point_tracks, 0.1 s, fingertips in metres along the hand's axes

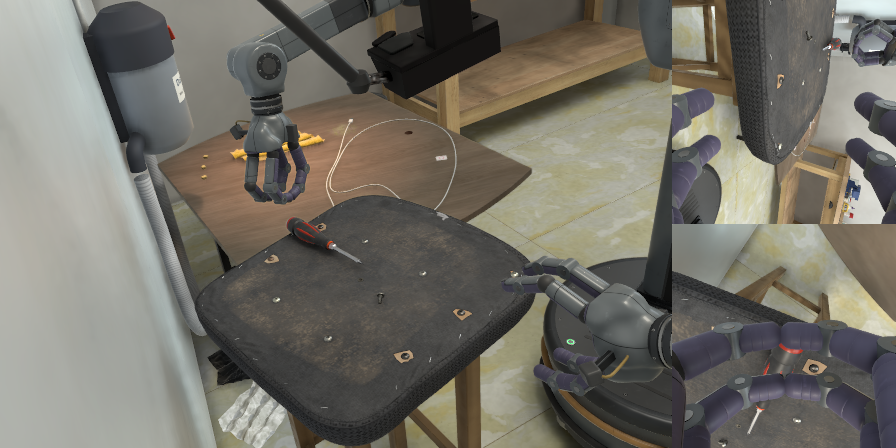R -107 -44 1216, 11 93 36, 47 -37 80, 0, tips 23 -10 156, 22 6 156, -22 8 156, -22 -8 156. L 276 133 839, -49 2 87, -38 -90 -19, 114, tips 22 67 176, 22 -67 176, -22 -67 176, -22 67 176. Camera 873, -14 -83 -54
0: (271.5, 141.6, 1.173)
1: (277.8, 202.5, 1.208)
2: (283.3, 199.0, 1.224)
3 thumb: (0.023, -0.010, 0.156)
4 index: (0.022, 0.006, 0.156)
5 middle: (-0.022, 0.008, 0.156)
6 ring: (-0.022, -0.008, 0.156)
10: (616.6, 332.3, 0.734)
11: (522.3, 276.7, 0.826)
12: (553.5, 362.9, 0.852)
13 thumb: (0.022, 0.067, 0.176)
14 index: (0.022, -0.067, 0.176)
15 middle: (-0.022, -0.067, 0.176)
16 ring: (-0.022, 0.067, 0.176)

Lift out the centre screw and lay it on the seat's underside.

0: (262.0, 140.9, 1.190)
1: (270.8, 200.0, 1.231)
2: (277.3, 196.2, 1.245)
3 thumb: (0.023, -0.008, 0.155)
4 index: (0.022, 0.004, 0.154)
5 middle: (-0.022, 0.006, 0.155)
6 ring: (-0.022, -0.006, 0.155)
10: (616.6, 332.8, 0.734)
11: (522.3, 276.8, 0.826)
12: (553.7, 363.4, 0.852)
15 middle: (-0.022, -0.066, 0.176)
